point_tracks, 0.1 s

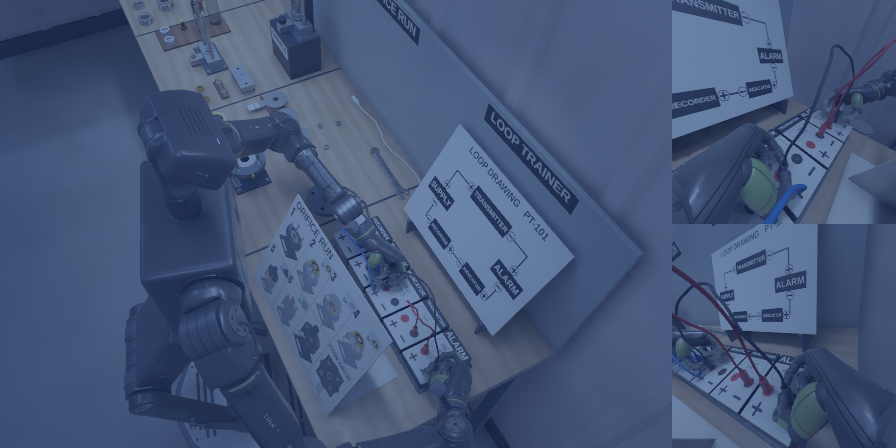R 225 320 1279, -45 -17 88, 80 -51 31, 1, tips 18 36 105, 20 58 107, 7 45 62, -10 43 55, -22 42 51. L 129 161 1389, -1 99 17, -100 -3 8, 2, tips 18 -34 107, 19 -57 109, 6 -45 63, -11 -43 56, -22 -42 51. Base. Camera 1294, -1 -57 -82
0: (465.8, 382.7, 1.174)
1: (428.5, 363.2, 1.276)
2: (435.2, 358.0, 1.282)
3: (0.018, 0.036, 0.105)
4: (0.020, 0.058, 0.107)
5: (0.007, 0.045, 0.062)
6: (-0.010, 0.043, 0.055)
7: (-0.022, 0.042, 0.051)
10: (387.4, 240.4, 1.368)
11: (381.7, 286.8, 1.389)
12: (390.5, 287.1, 1.388)
13: (0.018, -0.034, 0.107)
14: (0.019, -0.057, 0.109)
15: (0.006, -0.045, 0.063)
16: (-0.011, -0.043, 0.056)
17: (-0.022, -0.042, 0.051)
base: (0.000, 0.000, 0.000)

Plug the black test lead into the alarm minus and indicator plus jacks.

0: (465.3, 383.5, 1.177)
1: (427.4, 364.6, 1.278)
2: (435.2, 358.4, 1.286)
3: (0.018, 0.032, 0.105)
4: (0.019, 0.061, 0.107)
6: (-0.010, 0.043, 0.056)
10: (387.0, 241.6, 1.372)
11: (379.9, 287.8, 1.394)
12: (390.9, 288.2, 1.392)
13: (0.017, -0.028, 0.106)
14: (0.017, -0.067, 0.107)
15: (0.006, -0.043, 0.071)
16: (-0.010, -0.040, 0.063)
17: (-0.021, -0.039, 0.058)
